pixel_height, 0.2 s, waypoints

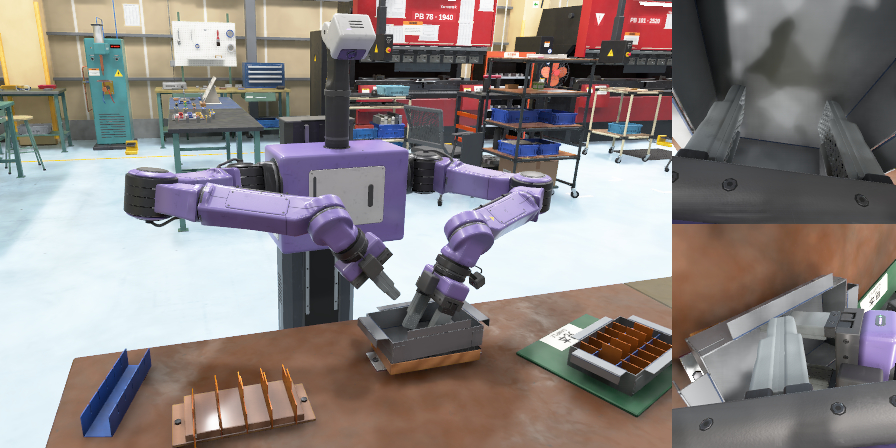R 117 449 921, 62 76 20, 71 -64 29, 0. L 170 512 877, -40 90 -15, 35 0 -94, 62. Base. Camera 560, 1 32 95, 100 -2 0

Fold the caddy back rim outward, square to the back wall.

R399298118505500502500 L419338032500499499501 B500500500
